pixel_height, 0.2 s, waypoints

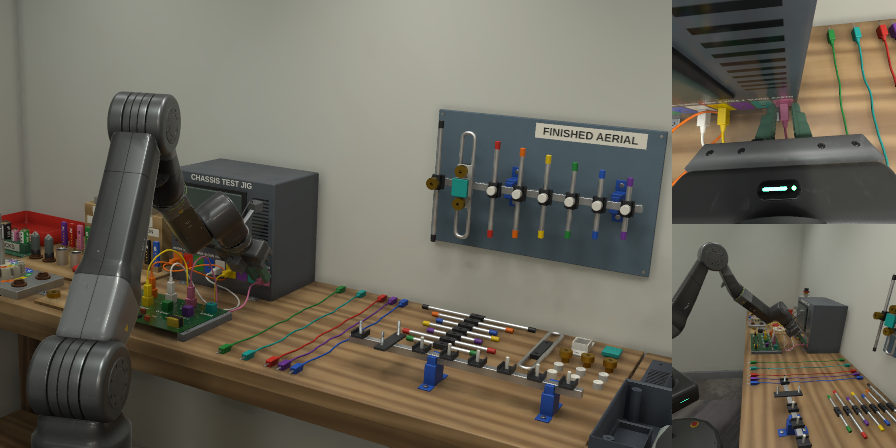R -144 580 1859, 33 74 58, 87 -1 -49, 21. Base. Camera 644, 1 24 97, 100 -4 0

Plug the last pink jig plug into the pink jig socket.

R259274066500500500504
